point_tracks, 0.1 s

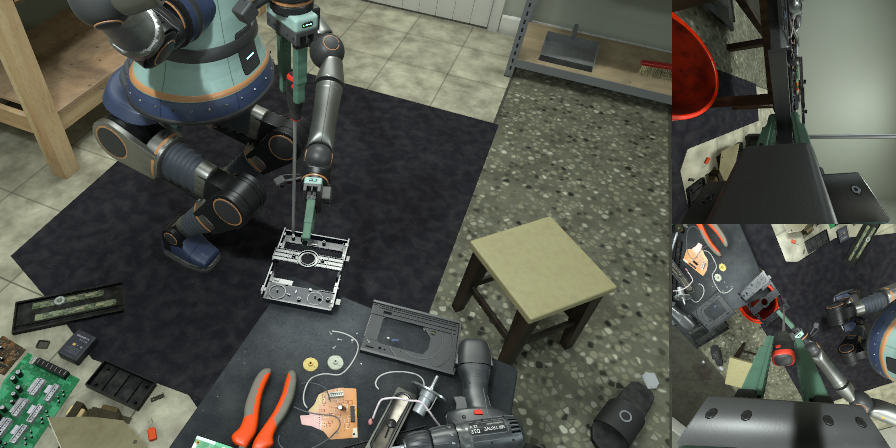R -71 -219 879, -5 69 72, -59 -60 54, 30. L -61 32 1140, -9 82 -57, 1 -57 -82, 20. Camera 865, 4 -69 -73
0: (290.7, 17.3, 0.792)
1: (299.6, 95.8, 0.865)
2: (283.0, 81.5, 0.892)
10: (312.3, 193.3, 1.208)
11: (305.6, 232.8, 1.124)
12: (306.3, 243.1, 1.157)

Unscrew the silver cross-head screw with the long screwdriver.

0: (290.9, 17.8, 0.791)
1: (293.2, 95.8, 0.865)
2: (289.3, 82.2, 0.891)
10: (312.2, 193.2, 1.208)
11: (305.7, 235.2, 1.132)
12: (306.1, 240.5, 1.148)
